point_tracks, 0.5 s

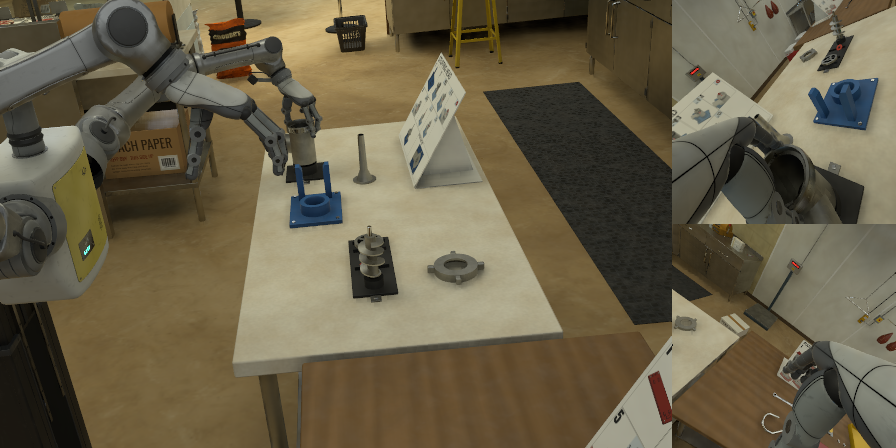R -142 -83 1092, 10 89 45, 100 -9 -3, 104, tips 9 -10 133, 25 112 135, 7 113 135, -11 113 131. L -103 -279 2290, 8 89 45, -83 -19 52, 72, tips 11 -7 134, 25 -99 138, 7 -89 135, -11 -46 60. Base. Camera 1794, -10 -89 -45
0: (220.2, 81.5, 1.038)
1: (190.5, 168.3, 1.094)
2: (277.7, 160.1, 1.090)
3: (0.009, -0.010, 0.133)
4: (0.025, 0.112, 0.135)
5: (0.007, 0.113, 0.135)
6: (-0.011, 0.113, 0.131)
10: (296.0, 89.0, 2.236)
11: (287.9, 126.3, 2.314)
12: (312.9, 130.3, 2.266)
13: (0.011, -0.007, 0.134)
14: (0.025, -0.099, 0.138)
15: (0.007, -0.089, 0.135)
16: (-0.011, -0.046, 0.060)
base: (0.000, 0.000, 0.000)

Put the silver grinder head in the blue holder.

0: (220.1, 81.6, 1.038)
1: (190.6, 168.5, 1.094)
2: (277.7, 160.2, 1.090)
10: (295.7, 88.4, 2.233)
11: (288.3, 126.1, 2.311)
12: (313.2, 129.5, 2.263)
13: (0.011, -0.006, 0.134)
14: (0.026, -0.097, 0.138)
15: (0.007, -0.090, 0.135)
